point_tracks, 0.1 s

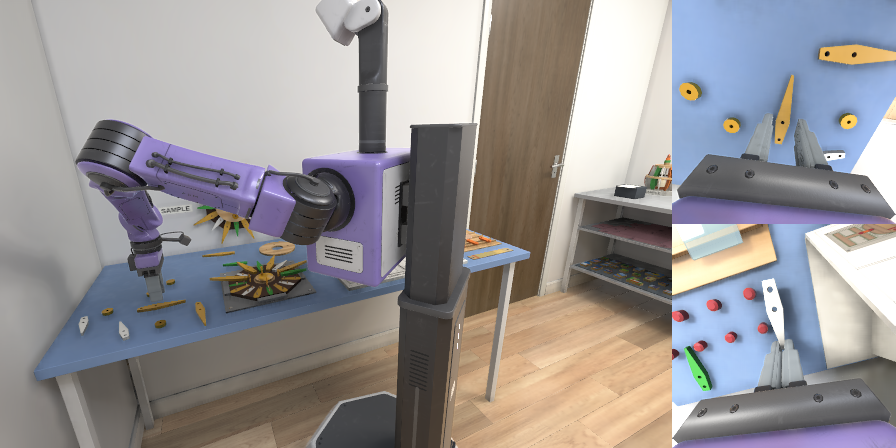R 305 -22 1498, -1 96 28, -95 8 -29, 5. L -475 183 844, 2 95 30, 38 27 -89, 32. Base. Camera 455, -2 -96 -29
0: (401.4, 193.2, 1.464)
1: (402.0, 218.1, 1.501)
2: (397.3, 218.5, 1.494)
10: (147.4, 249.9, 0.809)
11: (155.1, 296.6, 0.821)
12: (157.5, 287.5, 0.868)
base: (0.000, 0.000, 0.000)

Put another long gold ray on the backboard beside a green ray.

0: (402.2, 189.3, 1.461)
1: (402.4, 214.3, 1.497)
2: (398.6, 214.7, 1.491)
